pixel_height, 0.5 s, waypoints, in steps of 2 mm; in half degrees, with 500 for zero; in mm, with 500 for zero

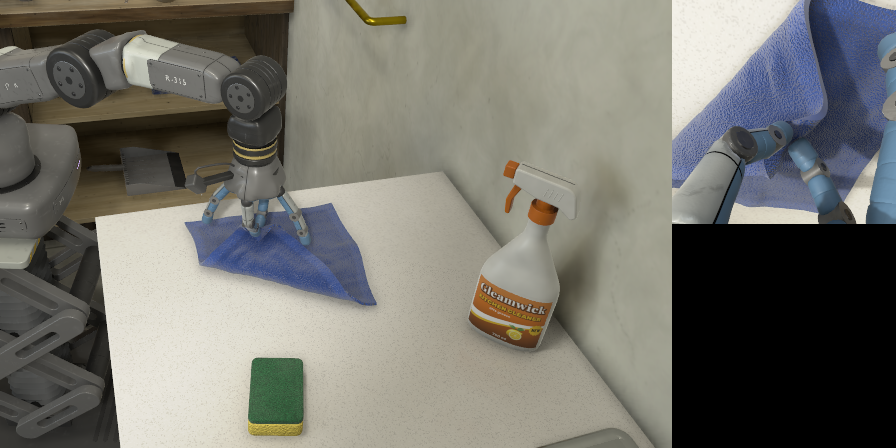R -67 652 795, 2 100 0, 25 0 97, 2, tips 0 -2 123, 76 0 122, 0 14 122, -75 0 122. Camera 1629, 5 62 78, 100 -8 0

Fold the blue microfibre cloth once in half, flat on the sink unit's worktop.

R233215487501432502498t500512492i501500500m500482490r500500500
